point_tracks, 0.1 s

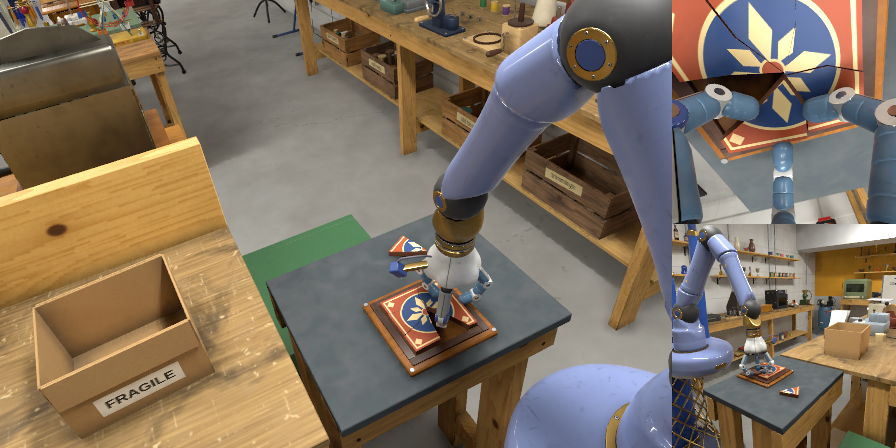R 194 140 858, 8 73 68, 36 -66 66, 38, tips 0 -30 133, 22 12 133, -24 12 133. Base. Camera 693, -12 -77 -63
0: (452.0, 256.5, 0.777)
1: (443.1, 316.7, 0.839)
2: (450.0, 291.0, 0.877)
3: (0.000, -0.030, 0.133)
4: (0.022, 0.012, 0.133)
5: (-0.024, 0.012, 0.133)
base: (0.000, 0.000, 0.000)

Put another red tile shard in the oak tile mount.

0: (452.0, 256.3, 0.776)
1: (444.1, 313.1, 0.844)
2: (449.1, 294.0, 0.872)
3: (0.000, -0.027, 0.132)
4: (0.019, 0.011, 0.132)
5: (-0.021, 0.010, 0.132)
